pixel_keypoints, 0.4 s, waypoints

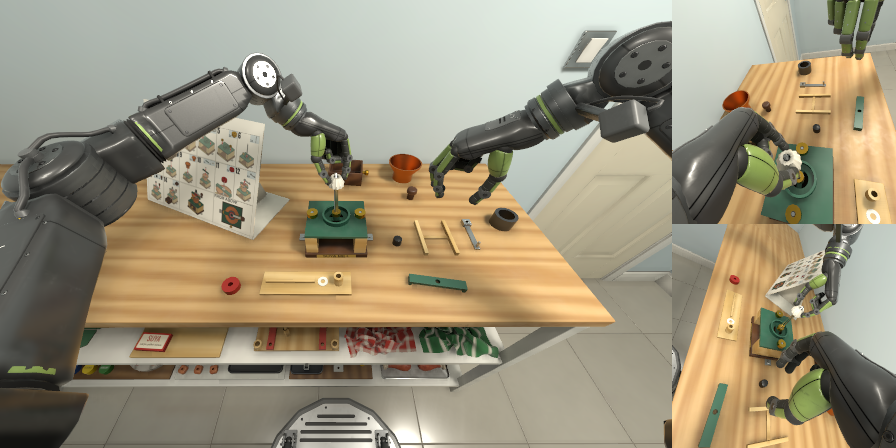R 212 -54 407, -1 70 72, -90 -32 30, 40, tips 15 19 124, 24 74 125, 7 75 125, -10 41 66, -21 39 59. L 0 -104 511, 18 88 45, -86 35 -36, 13, tips 15 -27 124, 15 -66 126, 7 -44 67, -10 -42 60, -21 -40 54. Base. Head 0 46. Camera 497, 0 -70 -72

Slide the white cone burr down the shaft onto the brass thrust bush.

R653348501637458502603446499t500500500i500500500m500500500r500500500l499500500 L488362548495447548502443538t500496499i500504499m500500500r500500500l500500500 B500500500 E500500
